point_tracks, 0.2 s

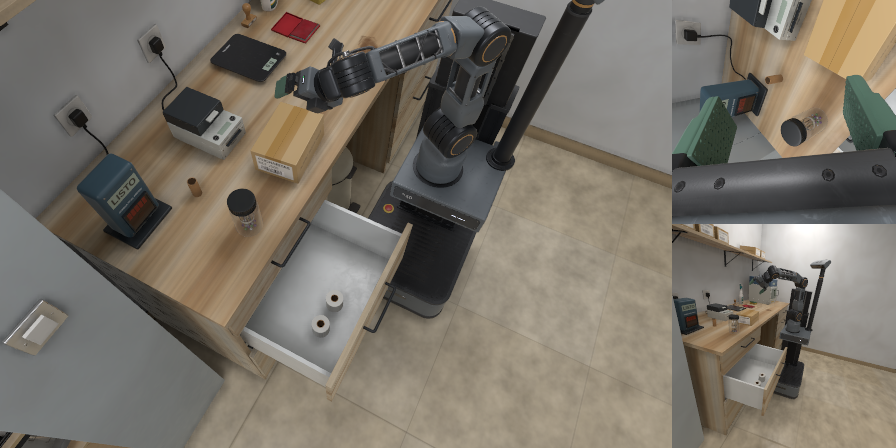R -83 -291 1010, -62 -1 78, 77 14 62, 94. Camera 1964, 0 -49 -87
0: (330.9, 82.8, 0.916)
1: (277.1, 87.2, 0.975)
2: (318.4, 103.1, 1.046)

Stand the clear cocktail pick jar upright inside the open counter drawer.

0: (325.3, 83.0, 0.919)
1: (273.8, 92.4, 0.984)
2: (316.2, 111.1, 1.047)
